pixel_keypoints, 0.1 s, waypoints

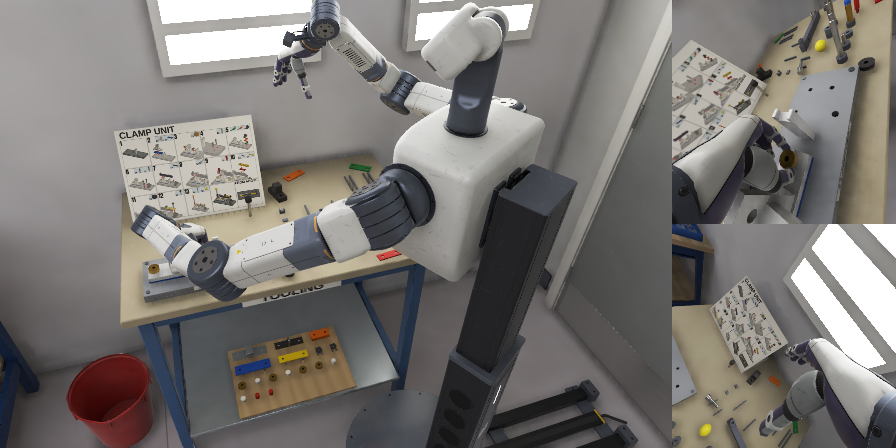R -115 -359 1310, -2 77 63, -74 -43 51, 96, tips 15 -12 123, 21 106 124, 4 106 125, -13 107 122, -28 104 102. L -384 93 1383, 0 77 64, -45 58 -68, 13, tips 12 -26 124, 19 -65 126, 7 -44 69, -10 -42 62, -22 -40 56. Base. Camera 1015, 2 -77 -63

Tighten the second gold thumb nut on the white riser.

R454228500 L354499500359551503364544497t496481497i504517496m500500498l501500499 B500500500
